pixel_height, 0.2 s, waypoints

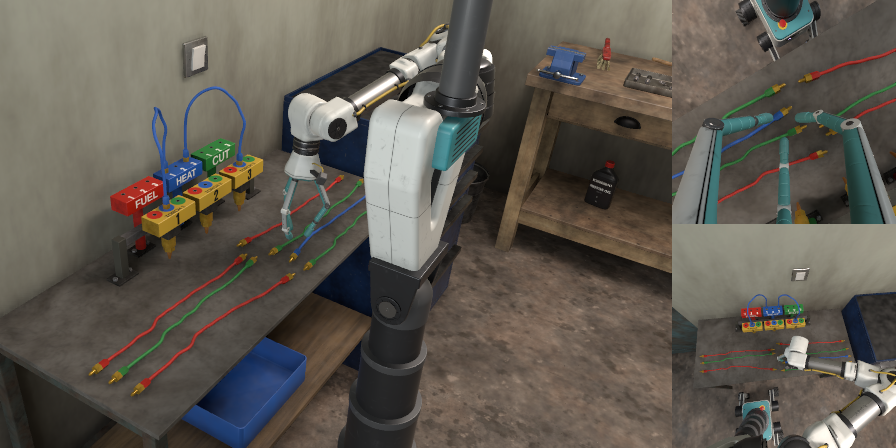R -27 853 1321, -5 99 -10, -100 -6 -2, 40, tips 0 -26 200, 23 13 199, -23 14 200. Base. Camera 929, 4 53 85, 100 -8 0

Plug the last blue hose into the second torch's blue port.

R295243041500499501499t500502499i501501500m500500500 B500500500
